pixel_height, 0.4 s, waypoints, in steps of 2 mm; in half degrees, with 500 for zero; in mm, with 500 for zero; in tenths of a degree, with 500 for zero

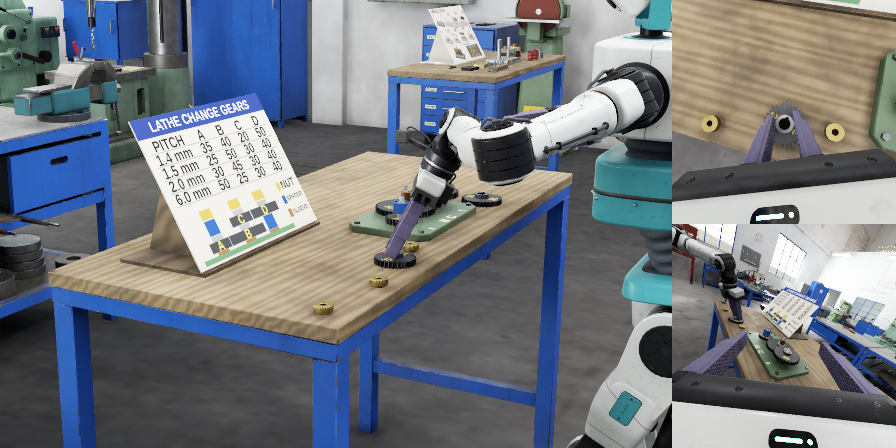R 422 405 2276, -90 7 -44, -44 -22 87, 128. L 110 552 1868, -45 89 5, 11 0 99, 31. Base. Camera 1441, 0 26 97, 100 0 0

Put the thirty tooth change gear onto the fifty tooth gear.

R525132518500500500500 L392240451500500500469 B500500500
